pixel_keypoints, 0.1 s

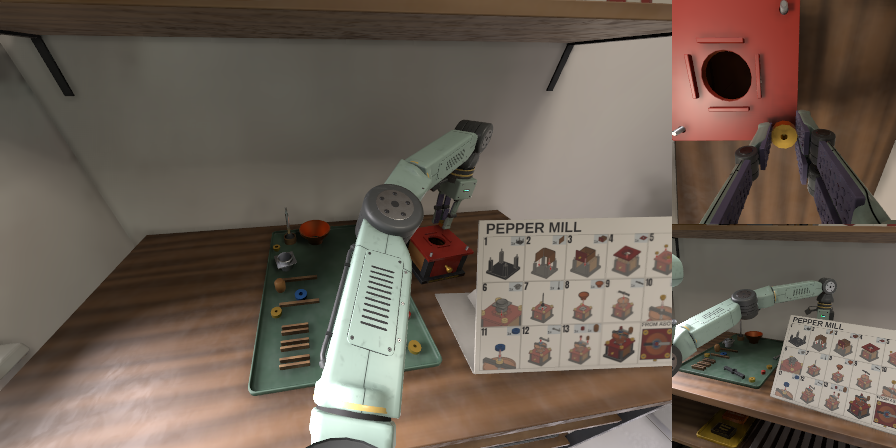R 328 -11 683, 0 82 57, -23 -55 80, 23. Base. Camera 494, 0 -82 -57

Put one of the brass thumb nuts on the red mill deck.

R618439500608498505604489495 B500500500
